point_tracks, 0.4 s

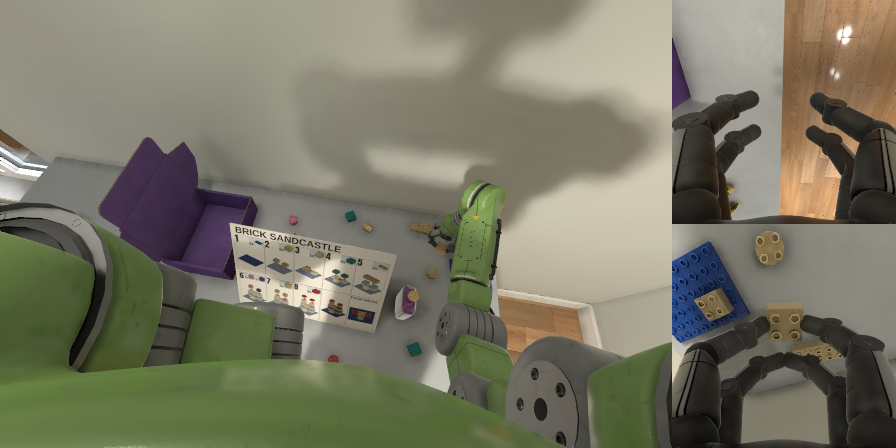R 337 57 855, -1 45 89, -88 -42 20, 24, tips 19 -19 146, 18 22 146, -18 5 141, -18 -5 141. L -496 272 596, 0 46 89, -17 88 -45, 46, tips 18 31 147, 18 -31 147, -18 -31 147, -18 31 147. Base. Camera 876, 0 -45 -89
0: (458.9, 224.3, 0.748)
1: (450.0, 244.5, 0.851)
2: (436.2, 238.3, 0.860)
3: (0.019, -0.019, 0.146)
4: (0.018, 0.022, 0.146)
5: (-0.018, 0.005, 0.141)
6: (-0.018, -0.005, 0.141)
10: (57.2, 344.6, 0.490)
11: (98.5, 364.6, 0.582)
12: (115.0, 332.0, 0.611)
13: (0.018, 0.031, 0.147)
14: (0.018, -0.031, 0.147)
15: (-0.018, -0.031, 0.147)
16: (-0.018, 0.031, 0.147)
base: (0.000, 0.000, 0.000)

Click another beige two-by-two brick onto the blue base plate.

0: (495.0, 236.3, 0.737)
1: (479.4, 253.0, 0.843)
2: (469.5, 251.1, 0.845)
3: (0.019, 0.014, 0.129)
4: (0.018, -0.024, 0.118)
5: (-0.018, -0.022, 0.123)
6: (-0.018, 0.022, 0.123)
10: (57.0, 344.7, 0.489)
11: (98.4, 364.8, 0.582)
12: (114.9, 332.0, 0.611)
13: (0.018, 0.030, 0.146)
